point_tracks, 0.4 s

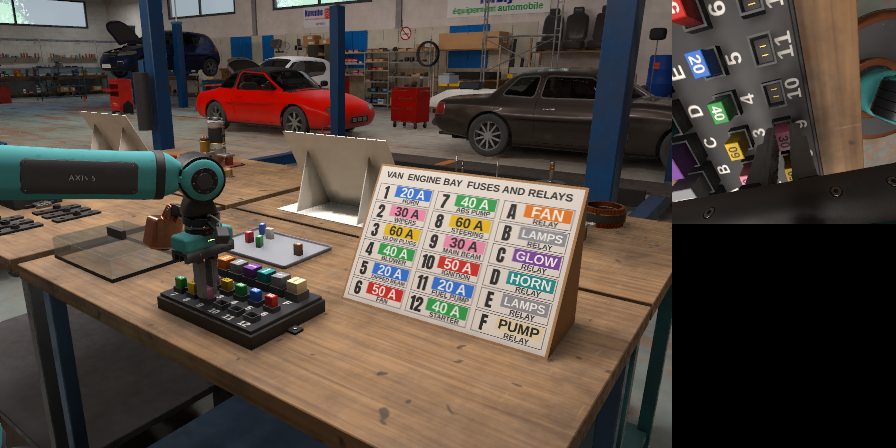R -250 127 1064, 1 96 29, -63 23 -74, 13. Base. Camera 483, -1 -96 -28
0: (201.3, 229.6, 1.029)
1: (212.9, 285.8, 1.076)
2: (199.3, 291.2, 1.051)
base: (0.000, 0.000, 0.000)

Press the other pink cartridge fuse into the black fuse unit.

0: (201.4, 229.4, 1.029)
1: (215.9, 284.5, 1.082)
2: (196.1, 292.3, 1.046)
